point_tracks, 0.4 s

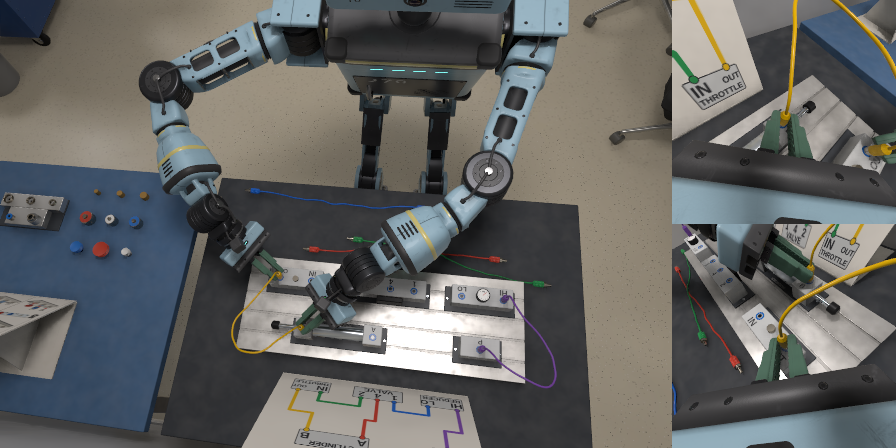R -143 113 1128, 66 65 37, -60 76 -26, 12. L -71 228 1079, -61 65 45, -54 -76 36, 12. Base. Camera 1154, -9 -37 -92
0: (236.6, 238.3, 1.084)
1: (278.6, 265.8, 1.132)
2: (270.0, 276.4, 1.124)
10: (336.2, 293.5, 1.025)
11: (299.8, 318.5, 1.085)
12: (307.1, 330.4, 1.073)
base: (0.000, 0.000, 0.000)

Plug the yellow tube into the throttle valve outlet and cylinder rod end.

0: (239.2, 241.5, 1.099)
1: (278.8, 269.7, 1.149)
2: (273.6, 276.3, 1.144)
10: (335.8, 296.1, 1.038)
11: (302.2, 322.3, 1.100)
12: (306.7, 329.6, 1.093)
